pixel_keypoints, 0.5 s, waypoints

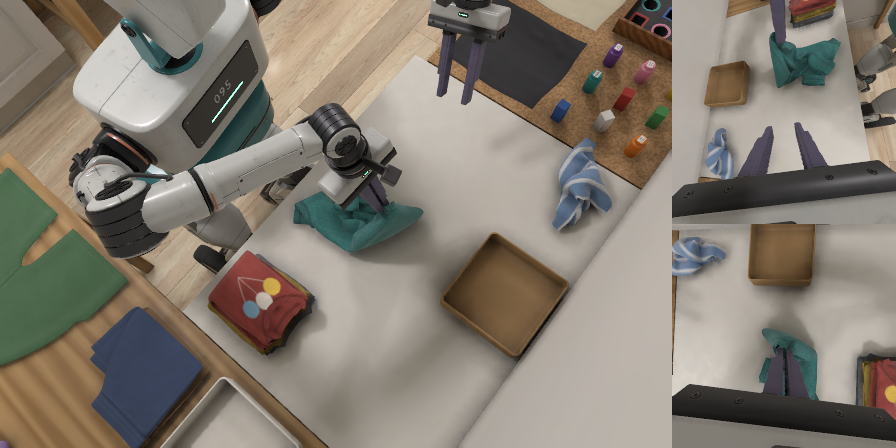R 79 -39 987, 32 36 88, -68 73 -5, 4. L 224 -248 1012, -3 76 65, -81 -40 44, 40. Base. Camera 1065, -10 -35 -93

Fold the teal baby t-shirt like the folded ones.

R550464551568503542561513541 L629235497606317504634331503 B500500500
